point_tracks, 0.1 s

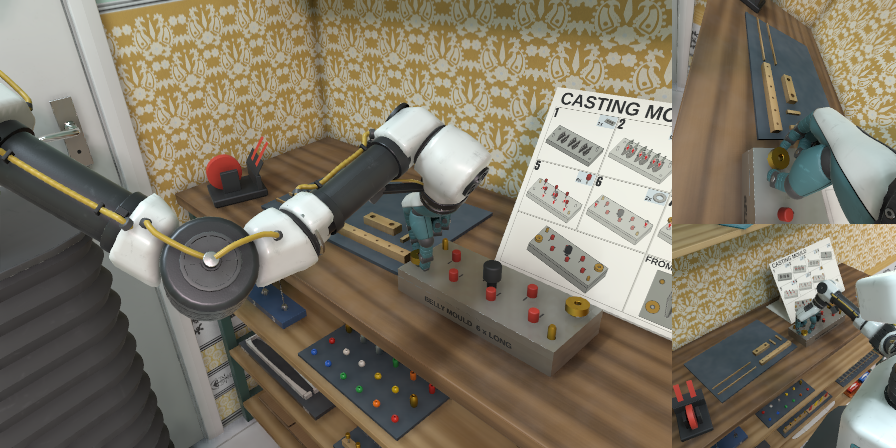R 133 47 836, 10 86 50, -16 -48 86, 18, tips 16 24 125, 15 69 126, 7 44 72, -10 41 65, -22 40 59. Base. Camera 522, -10 -87 -48
0: (418.0, 184.2, 0.777)
1: (423.4, 259.3, 0.820)
2: (416.4, 246.6, 0.853)
3: (0.016, 0.024, 0.125)
4: (0.015, 0.069, 0.126)
5: (0.007, 0.044, 0.072)
6: (-0.010, 0.041, 0.065)
7: (-0.022, 0.040, 0.059)
base: (0.000, 0.000, 0.000)

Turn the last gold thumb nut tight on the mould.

0: (418.2, 184.3, 0.777)
1: (423.7, 259.5, 0.820)
2: (416.6, 246.5, 0.853)
3: (0.006, 0.024, 0.125)
4: (0.025, 0.069, 0.126)
6: (-0.010, 0.041, 0.064)
